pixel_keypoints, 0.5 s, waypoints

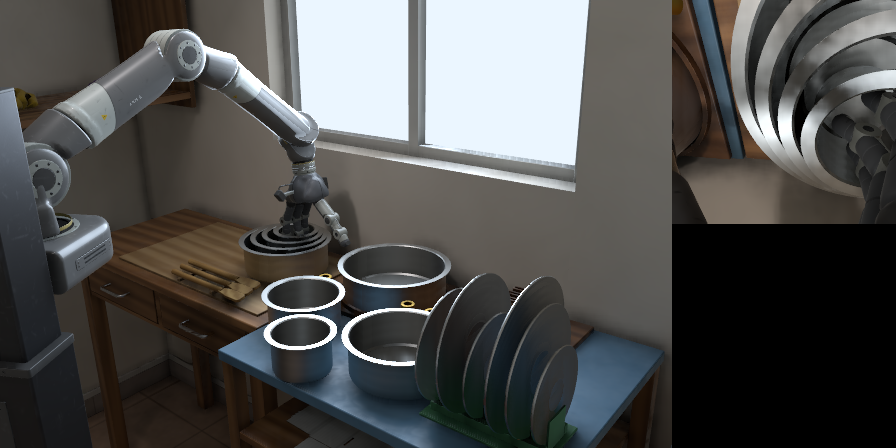R -52 41 1757, 15 97 21, -65 -6 75, 148, tips 0 -113 163, 30 80 178, 0 58 178, -30 80 178. Base. Camera 721, -4 -94 -34

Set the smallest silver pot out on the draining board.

R471454500498525504461518496t500501501i500518494m500478499r500517494 B500500500
